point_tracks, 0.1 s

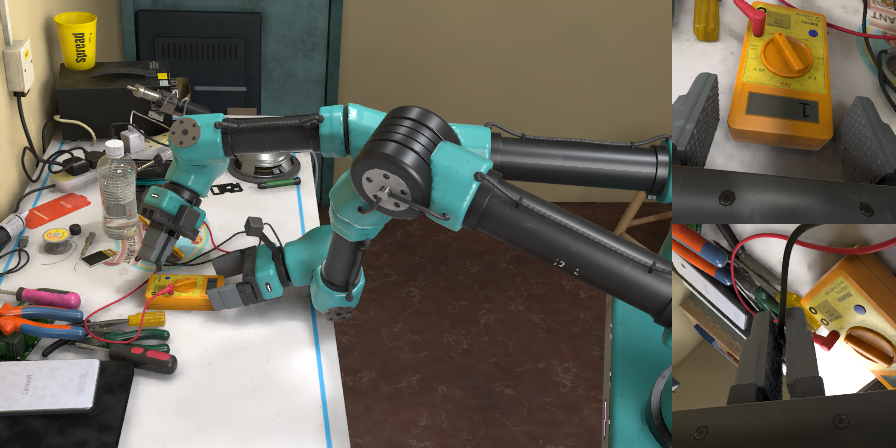R -301 51 1473, -40 90 -17, 56 39 73, 7. L -193 98 1490, -96 25 11, -3 -51 86, 81. Camera 1636, 5 -86 -51
0: (183.3, 188.8, 1.494)
1: (145.6, 250.9, 1.463)
2: (157.5, 257.0, 1.483)
10: (287.8, 264.3, 1.477)
11: (221.2, 265.5, 1.534)
12: (216.4, 299.9, 1.447)

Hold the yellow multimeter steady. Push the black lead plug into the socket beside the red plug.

0: (184.6, 190.7, 1.495)
1: (149.7, 254.1, 1.466)
2: (158.3, 258.5, 1.481)
10: (287.5, 265.5, 1.479)
11: (220.3, 270.9, 1.525)
12: (216.8, 296.8, 1.460)
